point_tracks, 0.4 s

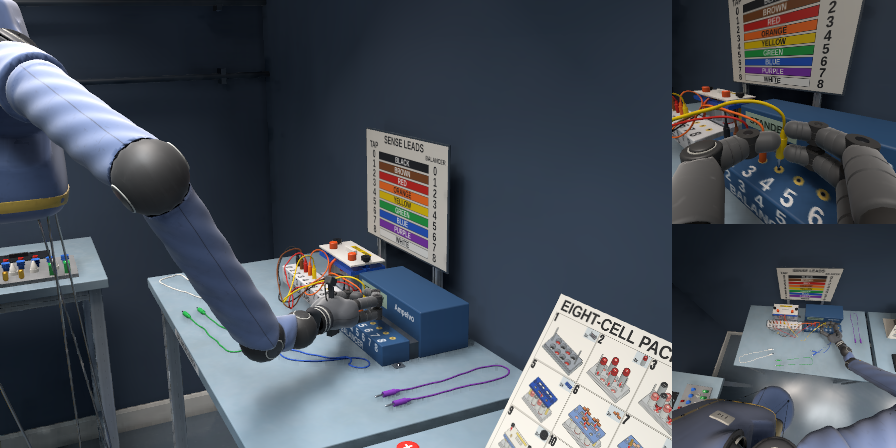R 70 171 1646, 56 -17 81, 83 12 -54, 3, tips 0 -15 159, 15 10 160, -15 11 160. Base. Camera 690, -2 -97 -25
0: (336.5, 309.8, 1.548)
1: (360.7, 295.1, 1.652)
2: (369.1, 296.8, 1.640)
3: (0.000, -0.015, 0.159)
4: (0.015, 0.010, 0.160)
5: (-0.015, 0.011, 0.160)
base: (0.000, 0.000, 0.000)

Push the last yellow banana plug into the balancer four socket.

0: (338.3, 312.9, 1.556)
1: (362.9, 298.2, 1.659)
2: (370.2, 299.7, 1.648)
3: (0.000, -0.012, 0.157)
4: (0.015, 0.007, 0.159)
5: (-0.015, 0.008, 0.159)
